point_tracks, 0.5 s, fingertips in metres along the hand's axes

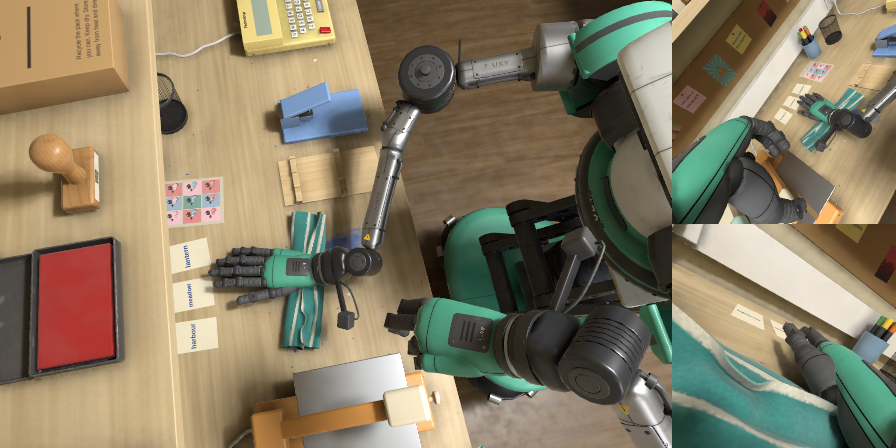R -140 134 943, -50 42 75, -86 -27 -43, 30, tips 56 104 74, 26 143 97, 5 154 102, -17 145 97, -40 123 85. L 121 131 596, 0 34 94, 96 26 -9, 60, tips 15 -9 124, 24 -84 125, 6 -84 125, -10 -41 66, -21 -39 59. Base. Camera 1651, 0 -35 -94
0: (289.1, 270.6, 0.853)
1: (273.9, 295.3, 0.954)
2: (250.0, 289.8, 0.933)
3 thumb: (0.056, 0.104, 0.074)
4 index: (0.026, 0.143, 0.097)
5 middle: (0.005, 0.154, 0.102)
6 ring: (-0.017, 0.145, 0.097)
7 little: (-0.040, 0.123, 0.085)
10: (458.4, 314.3, 0.483)
11: (467.2, 340.5, 0.592)
12: (402.7, 321.9, 0.599)
13 thumb: (0.015, -0.009, 0.124)
14 index: (0.024, -0.084, 0.125)
15 middle: (0.006, -0.084, 0.125)
16 ring: (-0.010, -0.041, 0.066)
17 little: (-0.021, -0.039, 0.059)
base: (0.000, 0.000, 0.000)

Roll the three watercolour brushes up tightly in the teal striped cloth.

0: (294.2, 270.9, 0.855)
1: (278.1, 295.6, 0.955)
2: (254.1, 290.0, 0.934)
6 ring: (-0.018, 0.145, 0.097)
10: (458.1, 314.1, 0.483)
11: (467.0, 340.4, 0.592)
12: (402.4, 321.7, 0.599)
14 index: (0.024, -0.085, 0.125)
